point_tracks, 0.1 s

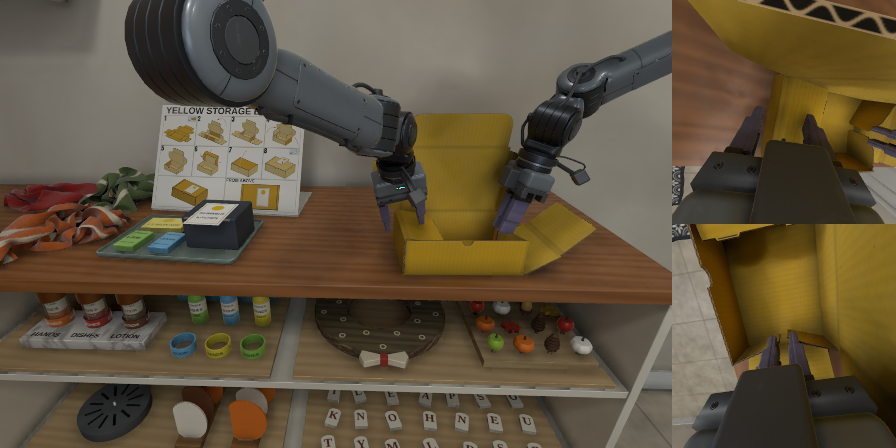R 343 2 742, -25 88 41, 0 -42 91, 16. L 139 -9 750, 22 69 69, 97 -22 -10, 58. Base. Camera 383, -1 -91 -41
0: (530.6, 168.6, 0.693)
1: (507.2, 227.9, 0.725)
2: (499.6, 220.4, 0.758)
10: (396.3, 173.0, 0.666)
11: (421.3, 214.3, 0.746)
12: (383.8, 222.5, 0.753)
base: (0.000, 0.000, 0.000)

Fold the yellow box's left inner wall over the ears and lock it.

0: (531.1, 172.0, 0.695)
1: (508.6, 231.3, 0.726)
2: (500.8, 223.6, 0.760)
10: (406.0, 180.6, 0.664)
11: (421.0, 223.3, 0.751)
12: (383.1, 226.1, 0.754)
